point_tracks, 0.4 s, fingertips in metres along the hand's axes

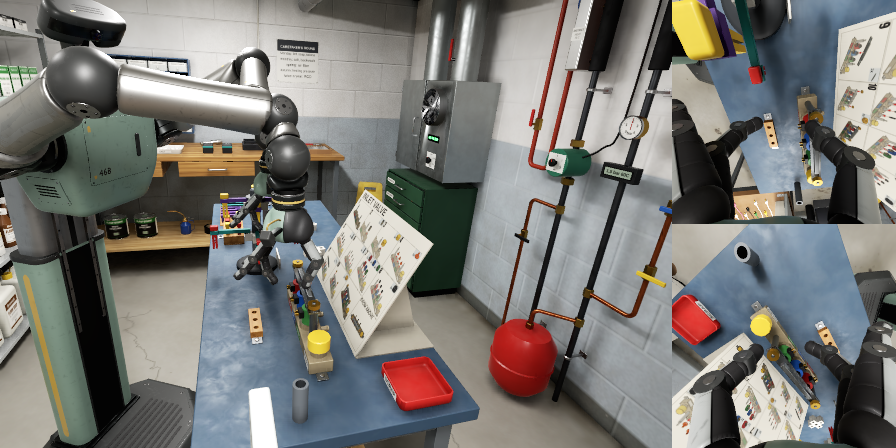R -89 106 737, -3 94 34, -97 -11 21, 48, tips 0 -33 145, 23 96 135, 0 32 146, -23 101 131. L -166 3 1010, -4 93 36, 100 2 5, 49, tips 0 34 145, 23 -103 129, 0 -32 146, -23 -100 131. Base. Camera 564, 5 -94 -35
0: (287.8, 219.2, 0.695)
1: (305.4, 280.3, 0.730)
2: (272.1, 275.5, 0.744)
3 thumb: (0.000, -0.033, 0.145)
4 index: (0.023, 0.096, 0.135)
5 middle: (0.000, 0.032, 0.146)
6 ring: (-0.023, 0.101, 0.131)
10: (270.9, 180.1, 0.967)
11: (285.0, 224.6, 1.011)
12: (258.9, 224.1, 1.008)
13 thumb: (0.000, 0.034, 0.145)
14 index: (0.023, -0.103, 0.129)
15 middle: (0.000, -0.032, 0.146)
16 ring: (-0.023, -0.100, 0.131)
base: (0.000, 0.000, 0.000)

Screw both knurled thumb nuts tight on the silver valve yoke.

0: (280.3, 215.4, 0.673)
1: (298.6, 278.8, 0.708)
2: (264.0, 273.5, 0.722)
3 thumb: (0.000, -0.034, 0.145)
4 index: (0.023, 0.099, 0.132)
5 middle: (0.000, 0.033, 0.146)
6 ring: (-0.023, 0.103, 0.129)
10: (264.1, 173.8, 0.970)
11: (278.2, 218.5, 1.015)
12: (251.9, 217.8, 1.011)
14 index: (0.023, -0.102, 0.130)
16 ring: (-0.023, -0.104, 0.128)
